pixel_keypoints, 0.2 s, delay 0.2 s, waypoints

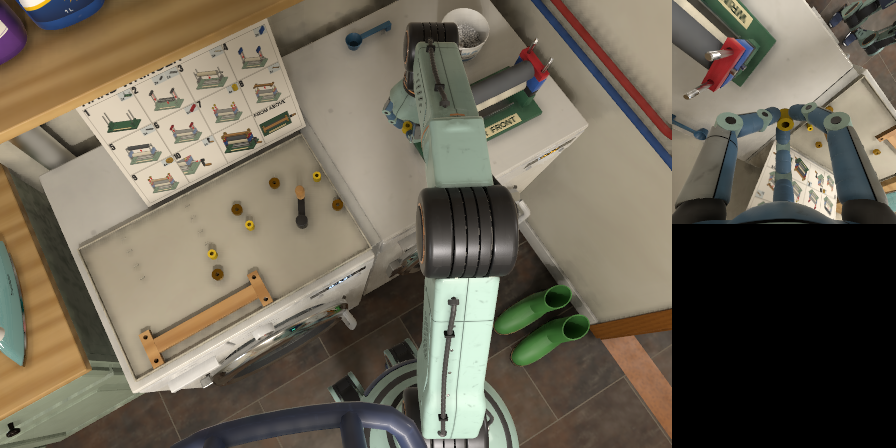R 144 -196 1014, 0 29 96, -75 64 -19, 13, tips 0 -13 145, 14 7 146, -14 7 146. Base. Camera 1125, 0 -29 -96

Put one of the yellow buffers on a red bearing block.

R618267493608314493601323496t500507497i487494494m513494493 B500501500
